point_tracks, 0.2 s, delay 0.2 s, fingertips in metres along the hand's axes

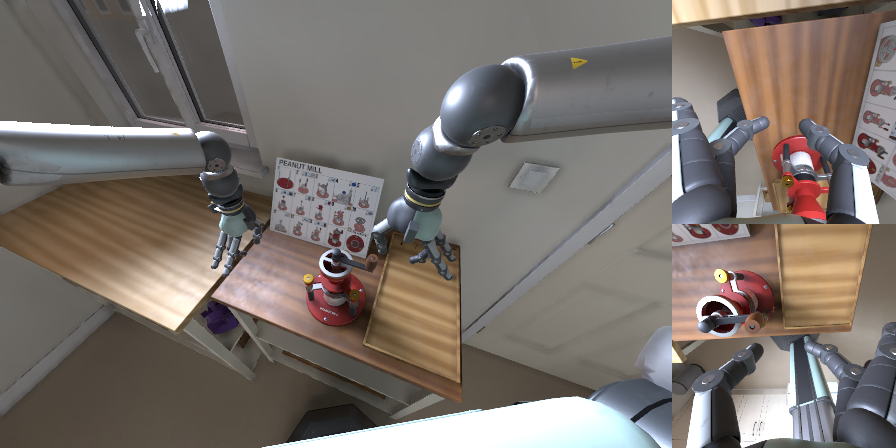R 134 62 477, -5 69 72, 93 29 -22, 48, tips 0 -34 145, 23 103 129, 0 32 146, -23 99 132. L -254 64 659, 0 70 71, 51 -61 60, 34, tips 0 27 145, 23 -101 131, 0 -25 147, -23 -101 130. Base. Camera 699, 0 -70 -71
0: (414.9, 211.1, 0.390)
1: (382.2, 247.2, 0.484)
2: (413.8, 257.3, 0.470)
3 thumb: (0.000, -0.034, 0.145)
4 index: (0.023, 0.103, 0.129)
5 middle: (0.000, 0.032, 0.146)
6 ring: (-0.023, 0.099, 0.132)
10: (235.8, 215.3, 0.573)
11: (255.4, 238.9, 0.675)
12: (241.8, 251.2, 0.642)
13 thumb: (0.000, 0.027, 0.145)
14 index: (0.023, -0.101, 0.131)
15 middle: (0.000, -0.025, 0.147)
16 ring: (-0.023, -0.101, 0.130)
base: (0.000, 0.000, 0.000)

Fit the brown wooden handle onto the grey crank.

0: (448.6, 224.0, 0.371)
1: (406.4, 259.1, 0.466)
2: (446.2, 271.3, 0.447)
3 thumb: (0.000, -0.040, 0.145)
4 index: (0.023, 0.102, 0.130)
5 middle: (0.000, 0.039, 0.146)
6 ring: (-0.023, 0.103, 0.128)
10: (236.0, 215.3, 0.574)
11: (255.5, 238.9, 0.675)
12: (241.9, 251.1, 0.643)
14 index: (0.023, -0.103, 0.129)
15 middle: (0.000, -0.025, 0.146)
16 ring: (-0.023, -0.103, 0.130)
